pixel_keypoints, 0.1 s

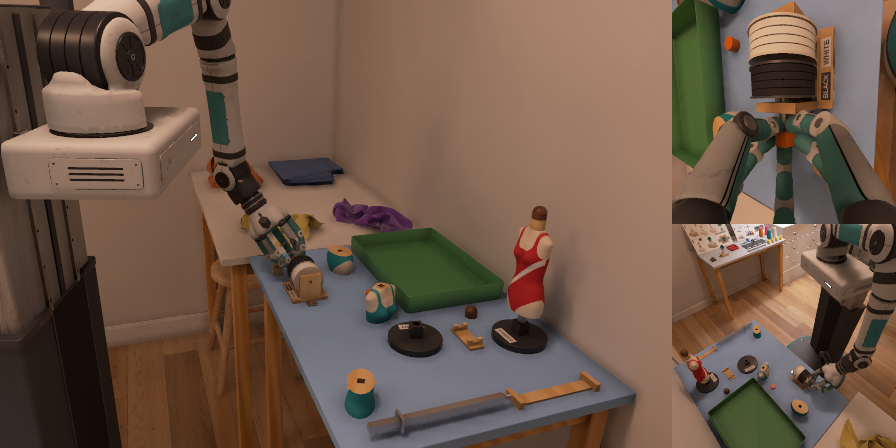R -101 83 1328, 58 80 13, -56 28 78, 17, tips 0 -15 147, 15 -4 146, 10 14 147, -10 14 146, -15 -5 147. Base. Camera 615, 2 -93 -36

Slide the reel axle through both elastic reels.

R429491498461549502456552494t500509495i491504495m490488491r508488492l513507492 B500500500
